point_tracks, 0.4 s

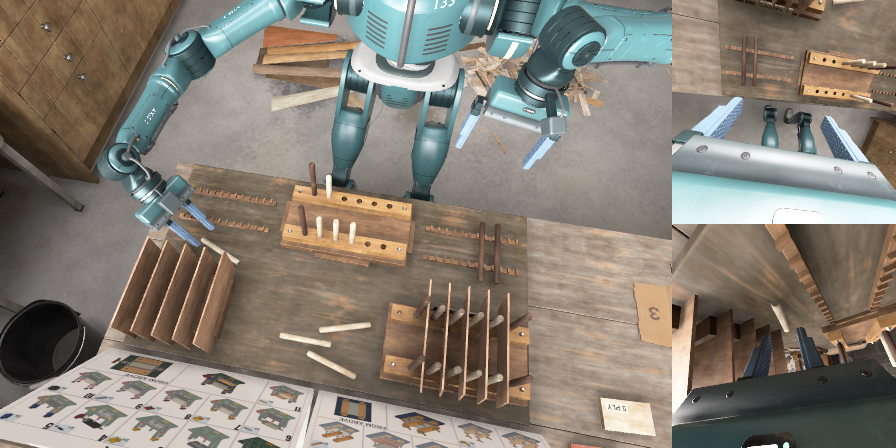R -285 20 889, 60 65 47, 55 -75 36, 36. L 271 -126 716, -17 55 82, -95 -30 1, 110. Base. Camera 874, 0 -44 -90
0: (155.2, 193.4, 0.833)
1: (191.5, 242.4, 0.879)
2: (208.9, 222.4, 0.899)
10: (532.9, 92.4, 0.618)
11: (457.7, 137.9, 0.717)
12: (530.6, 160.6, 0.715)
base: (0.000, 0.000, 0.000)

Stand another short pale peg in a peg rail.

0: (155.4, 194.2, 0.835)
1: (191.4, 243.1, 0.881)
2: (208.8, 223.2, 0.901)
